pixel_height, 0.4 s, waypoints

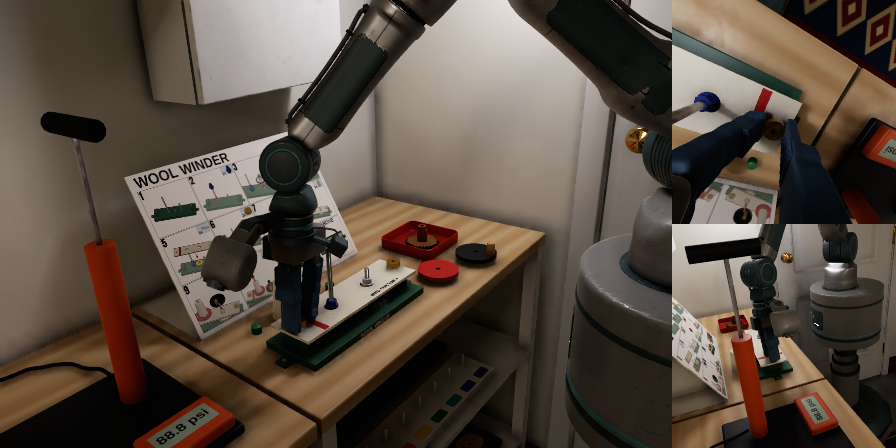R -91 454 742, -6 99 -10, -53 -12 -84, 24. Base. Camera 517, -2 37 93, 100 6 0

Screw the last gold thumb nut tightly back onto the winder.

R290318062500608501485 B500500500
